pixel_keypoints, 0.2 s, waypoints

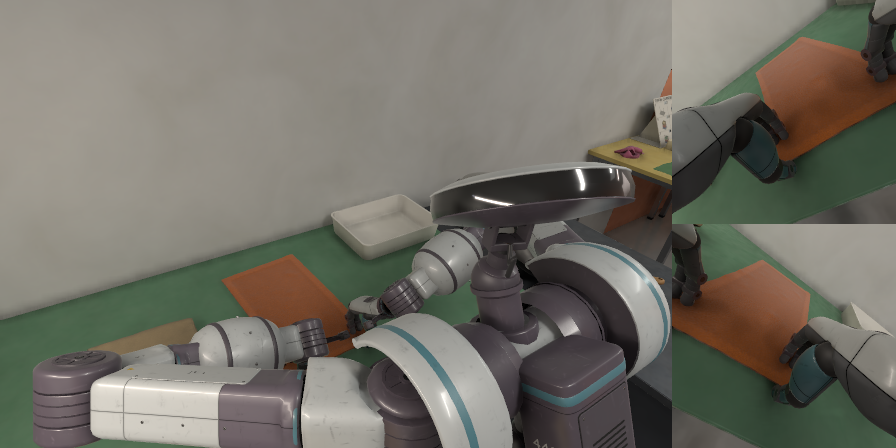R 74 323 1270, -4 84 54, -54 -48 70, 43, tips 21 26 153, 30 90 154, 6 90 154. L -113 381 1167, -4 84 54, 53 48 -70, 42, tips 21 -26 153, 30 -89 155, 6 -89 154. Base. Camera 962, 3 -85 -53

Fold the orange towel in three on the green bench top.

R527619502530673503519655499t500502500i500499500m500499500 L456665501461723504453701499t500497500i500501500m500501500 B500500500
